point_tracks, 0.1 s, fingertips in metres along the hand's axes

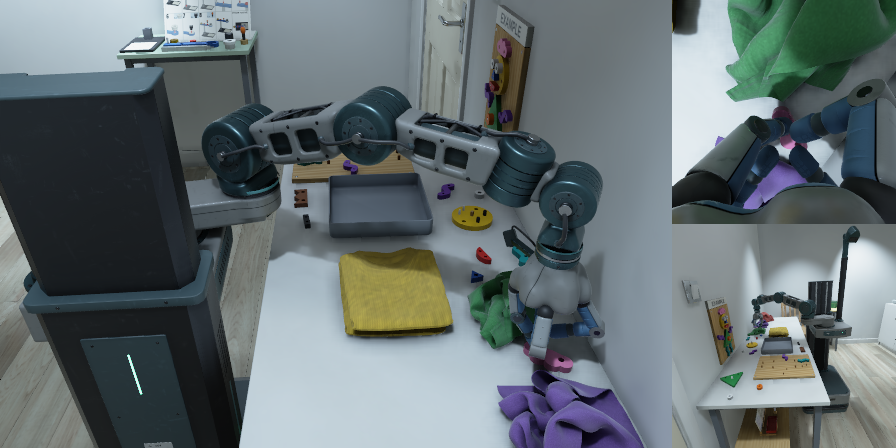R 314 181 845, 3 84 54, 92 18 -34, 0, tips 0 1 157, 21 0 125, 0 21 124, -20 0 124. Base. Camera 644, -3 -84 -54
0: (550.2, 278.4, 0.780)
1: (529.2, 337.1, 0.848)
2: (542.9, 340.5, 0.841)
3 thumb: (0.000, 0.001, 0.157)
4 index: (0.021, 0.000, 0.125)
5 middle: (0.000, 0.021, 0.124)
6 ring: (-0.020, 0.000, 0.124)
base: (0.000, 0.000, 0.000)

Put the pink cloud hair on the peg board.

0: (542.9, 281.4, 0.778)
1: (521.3, 339.7, 0.847)
2: (536.9, 343.5, 0.839)
3 thumb: (0.000, -0.001, 0.158)
